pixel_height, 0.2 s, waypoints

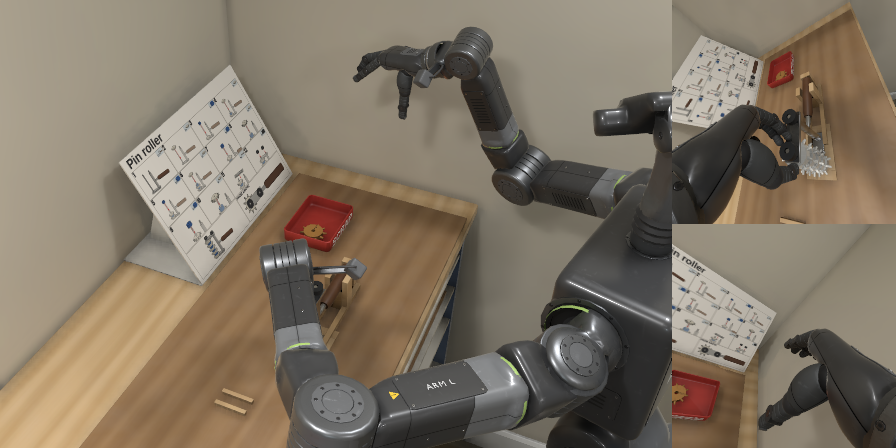R 98 769 1322, -30 92 24, -72 -38 57, 96, tips 15 -12 123, 21 106 124, 4 106 125, -13 107 122, -28 104 102. L -49 945 910, 0 100 0, 2 0 -100, 34, tips 15 -22 125, 24 -71 126, 7 -71 125, -10 -39 65, -22 -39 59. Base. Camera 1100, 1 64 77, 100 -1 0

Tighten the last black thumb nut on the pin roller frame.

R380094331t500500500i500500500r500500500 L300306156500460500500t500500500i500501499m500499500r500500500l501500500 B500500500
